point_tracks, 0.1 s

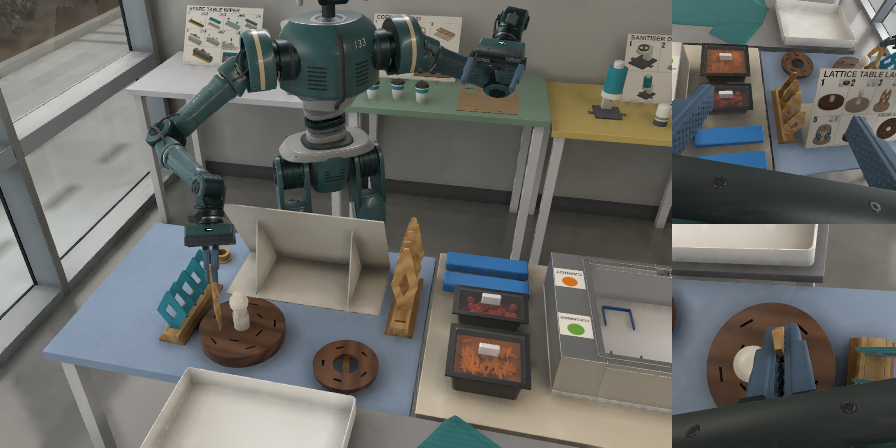R -285 122 1370, 6 99 -11, -100 6 -4, 4. L 373 -347 1463, -41 85 -34, -87 -26 41, 110. Base. Camera 1055, -2 -83 -56
0: (208.9, 224.1, 1.382)
1: (216.0, 275.6, 1.370)
2: (205.7, 276.2, 1.369)
10: (502.5, 45.0, 1.504)
11: (461.7, 77.4, 1.490)
12: (513.6, 85.7, 1.436)
base: (0.000, 0.000, 0.000)

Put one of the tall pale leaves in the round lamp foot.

0: (209.2, 226.2, 1.386)
1: (215.6, 277.7, 1.373)
2: (206.9, 278.2, 1.373)
10: (502.6, 45.1, 1.504)
11: (461.8, 77.5, 1.490)
12: (513.7, 85.8, 1.436)
